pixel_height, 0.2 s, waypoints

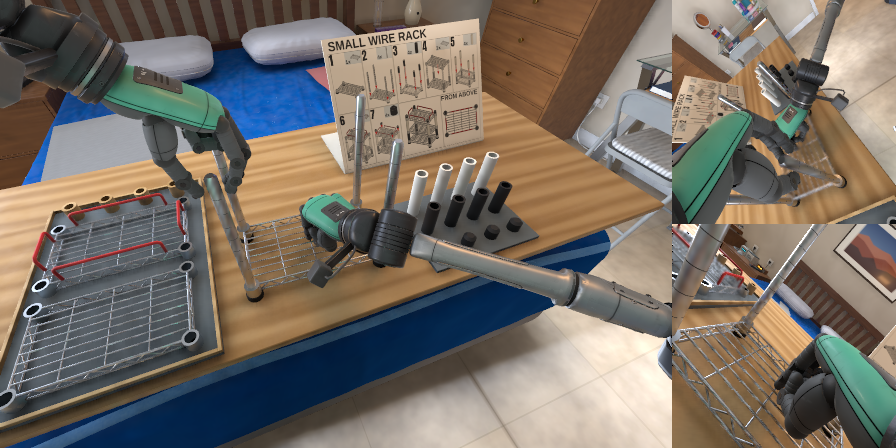R -53 450 390, -25 92 31, -59 -40 70, 0, tips 21 44 80, 17 51 125, 6 44 74, -10 40 66, -22 38 60. L -151 239 292, -1 100 -1, -93 -1 -37, 22, tips 16 -28 125, 23 -66 125, 6 -65 125, -10 -41 64, -22 -39 58. Base. Head 6 39. Camera 684, -1 73 68, 100 1 0

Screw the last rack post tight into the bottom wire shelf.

R312241217498500498500t500500500i500499499m500500500r500500500l500500500 L212183443500446500501t500500500i500499501m500500500r500500501l501500501 B500500500
